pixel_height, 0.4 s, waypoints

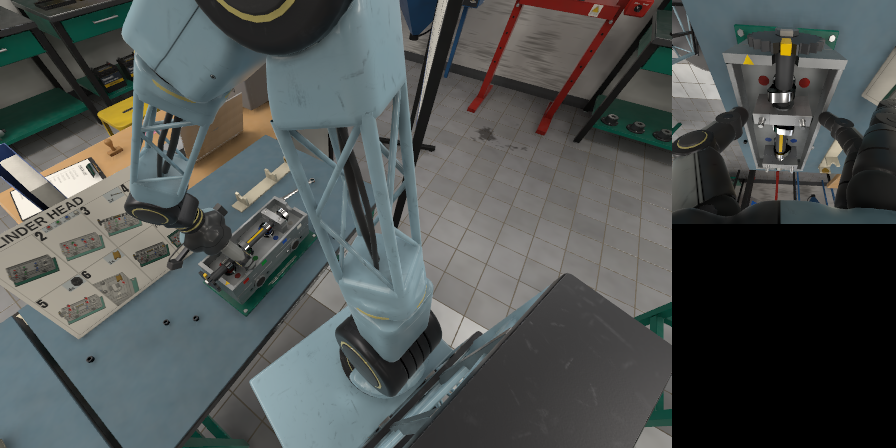R -272 638 397, 15 97 19, -82 1 57, 97, tips 0 -61 176, 30 122 160, 0 59 178, -30 124 157. Base. Camera 780, 0 79 61, 100 0 0

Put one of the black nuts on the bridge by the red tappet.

R229247159500500500501t500500500i500505496m500500501r500500501
